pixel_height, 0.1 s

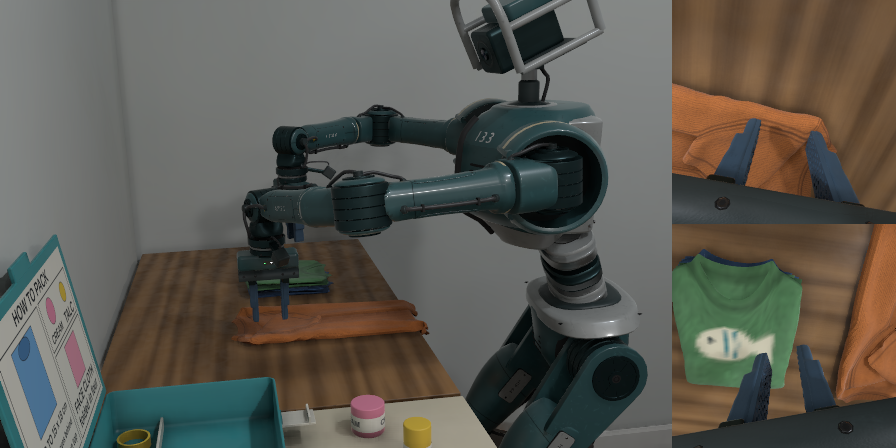R -105 438 1658, 1 100 0, 47 0 -88, 25. L -141 516 1380, -1 100 0, -99 -1 -15, 43. Base. Camera 579, -1 24 97, 100 3 0

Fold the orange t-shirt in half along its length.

R294234141 L265308073500500500500 B500500500
